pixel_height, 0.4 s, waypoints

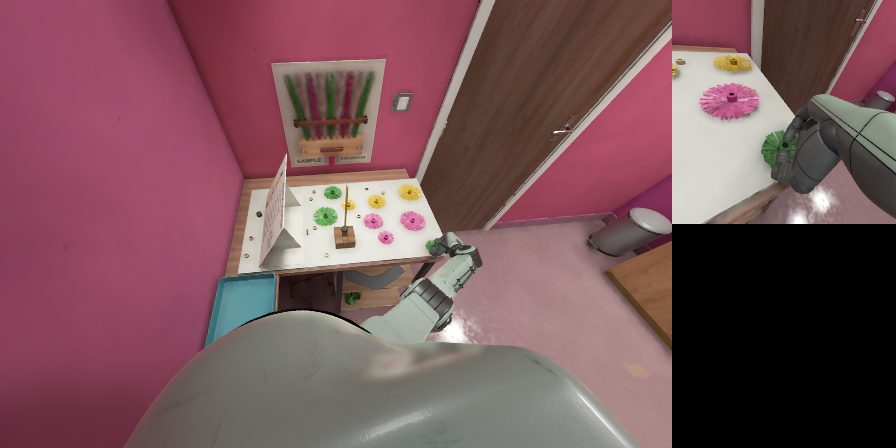R 446 882 522, -29 92 25, 64 0 76, 6, tips 23 38 128, 24 74 130, 8 52 82, -13 49 73. Base. Head -27 53. Camera 901, 0 80 60, 100 0 0

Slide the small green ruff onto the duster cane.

R433240065500495501498t500502500i500498500m500500499r500501498
